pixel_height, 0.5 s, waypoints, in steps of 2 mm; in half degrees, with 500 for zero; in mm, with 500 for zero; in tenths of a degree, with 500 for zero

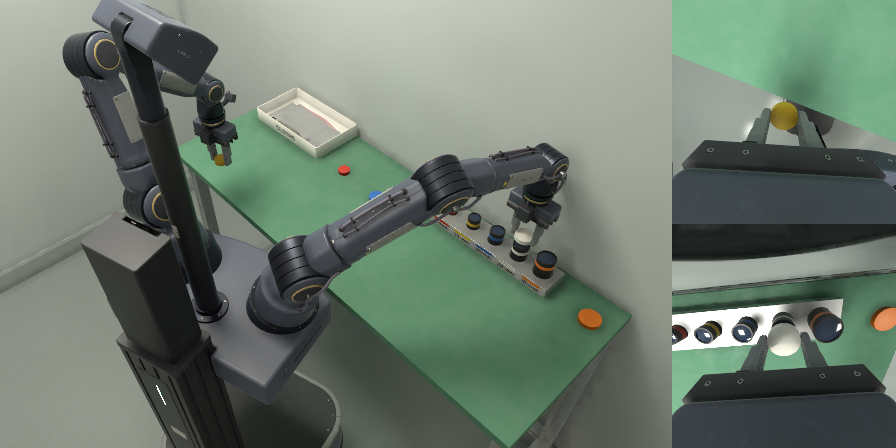R 436 1042 969, 0 100 0, 66 0 -75, 46. L -339 1020 1253, 0 100 1, 86 1 -51, 38. Base. Camera 2002, -2 72 70, 100 2 0

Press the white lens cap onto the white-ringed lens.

R523235476500500500490 L220157491500500500490 B500500500
